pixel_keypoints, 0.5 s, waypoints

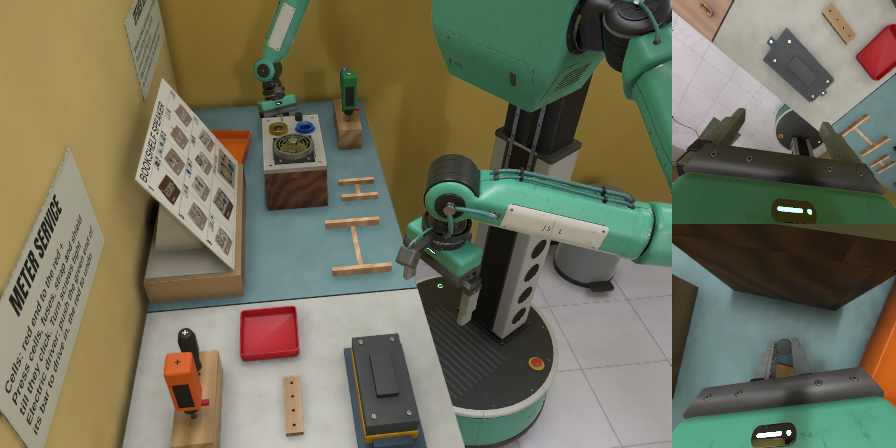R -158 -269 1765, 22 93 31, -88 32 -35, 21. L 158 109 900, 1 76 65, -61 -51 61, 110. Base. Camera 963, -1 -76 -65

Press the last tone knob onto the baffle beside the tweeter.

R439308496451365494445367499 L607517500 B500500500
